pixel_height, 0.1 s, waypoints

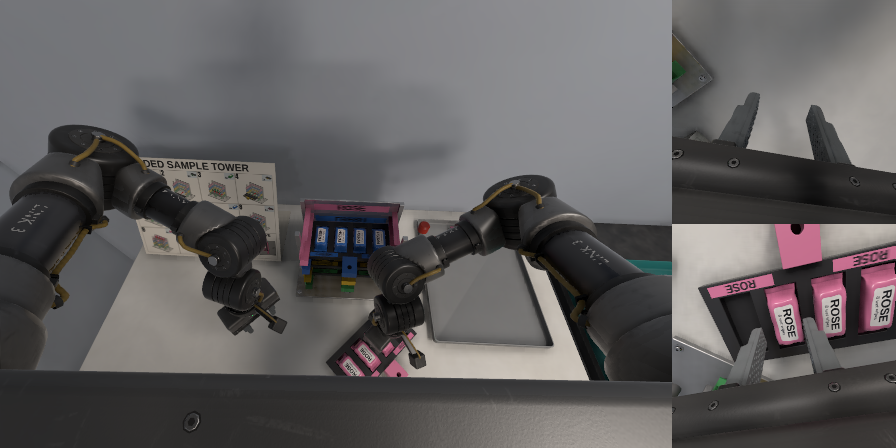R 114 720 156, 0 100 0, -72 0 -69, 40. L -175 659 181, 0 100 0, -74 0 -67, 51. Base. Head 1 56. Camera 772, 0 83 56, 100 0 0

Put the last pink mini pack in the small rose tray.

R402322076499466502503 L259318113 B500500500 E498499
